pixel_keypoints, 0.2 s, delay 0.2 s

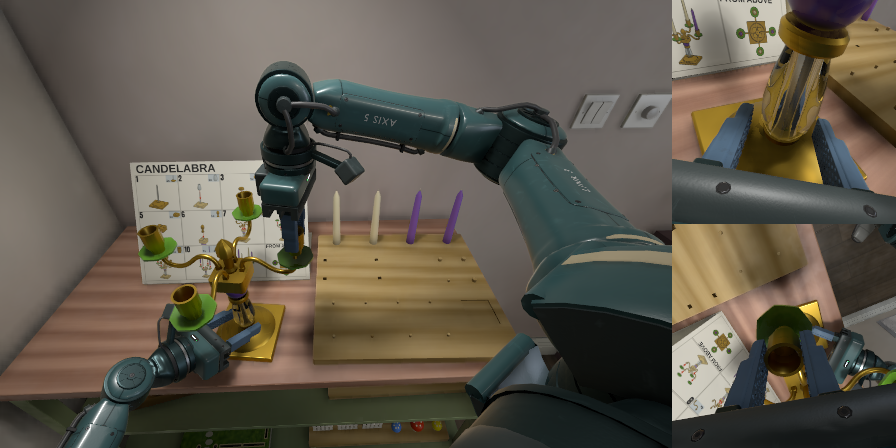R -64 19 463, -3 80 61, -15 59 -79, 29. L -187 198 604, 58 -19 79, 79 37 -48, 54. Base. Head -35 37. Camera 567, 0 -80 -61

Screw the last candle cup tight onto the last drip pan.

R453424521460520493456532543 L351692504419660507398633502 B500500500
